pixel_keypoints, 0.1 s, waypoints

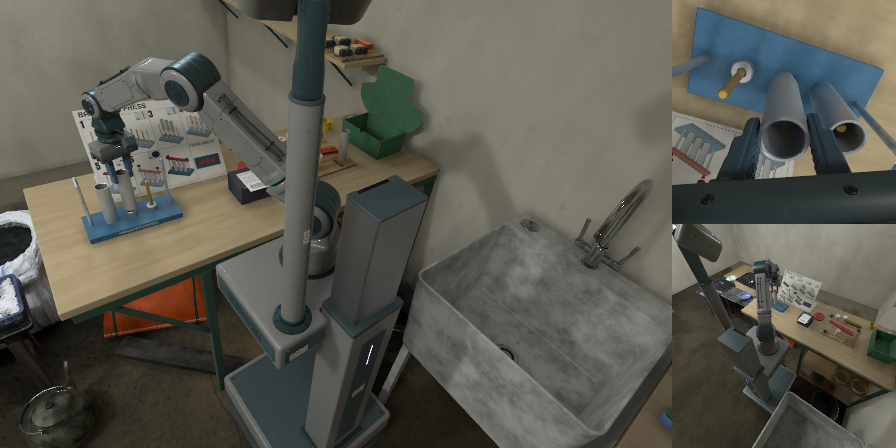R -626 -141 1137, -12 76 64, -52 50 -69, 38. Base. Camera 866, 11 -76 -65

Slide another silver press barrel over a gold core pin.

R278377506294426503281436509 B500500500
